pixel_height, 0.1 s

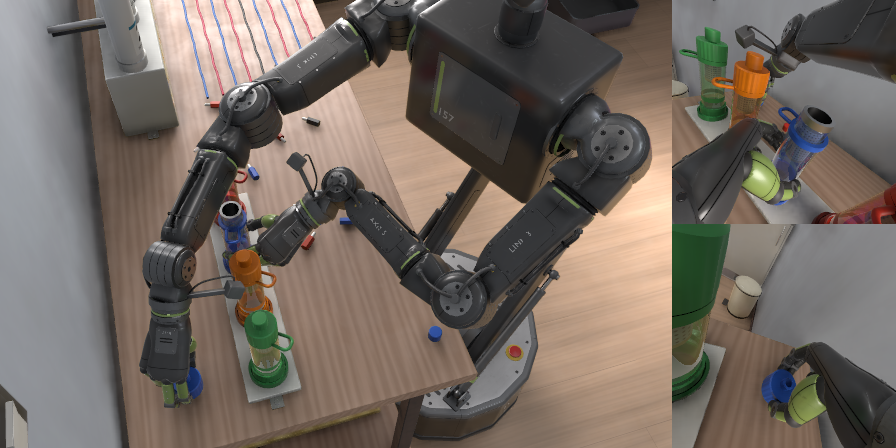R -246 1081 456, 0 100 0, -10 0 -100, 42, tips 16 19 124, 24 76 125, 6 76 125, -10 40 61, -21 39 55. L -175 1043 708, -79 56 24, 29 0 96, 50, tips 15 -14 125, 24 -79 125, 7 -80 126, -10 -40 66, -21 -39 60. Base. Camera 1120, 0 81 58, 100 0 0

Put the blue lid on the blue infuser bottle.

R185364071500488500485t502522495i499487498m500487497r500500497l500500498 L238242077500500500492t500496500i500505500m500506500r500500500l500500500 B500500500
